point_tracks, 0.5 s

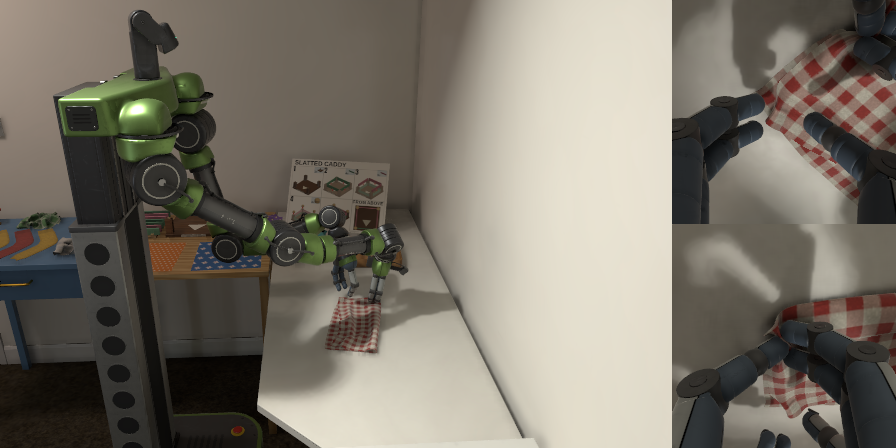R 121 234 1770, -18 93 31, -10 29 -95, 0, tips 0 -5 142, 12 6 145, -12 6 145. L 32 207 1769, 2 90 44, 54 36 -76, 29, tips 0 24 146, 12 -23 147, -12 -23 147. Base. Camera 914, 0 -92 -38
0: (380.8, 262.0, 1.733)
1: (373.1, 295.1, 1.779)
2: (372.9, 297.7, 1.760)
3: (0.000, -0.005, 0.142)
4: (0.012, 0.006, 0.145)
5: (-0.012, 0.006, 0.145)
10: (344.4, 255.0, 1.716)
11: (349.4, 291.3, 1.750)
12: (340.8, 284.4, 1.788)
13: (0.000, 0.024, 0.146)
14: (0.012, -0.023, 0.147)
15: (-0.012, -0.023, 0.147)
base: (0.000, 0.000, 0.000)

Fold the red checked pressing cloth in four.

0: (380.8, 262.1, 1.733)
1: (373.1, 295.1, 1.779)
2: (372.9, 297.7, 1.760)
3: (0.000, 0.001, 0.140)
4: (0.012, -0.001, 0.142)
5: (-0.012, -0.001, 0.142)
10: (348.6, 258.7, 1.721)
11: (352.7, 295.4, 1.752)
12: (345.1, 288.1, 1.792)
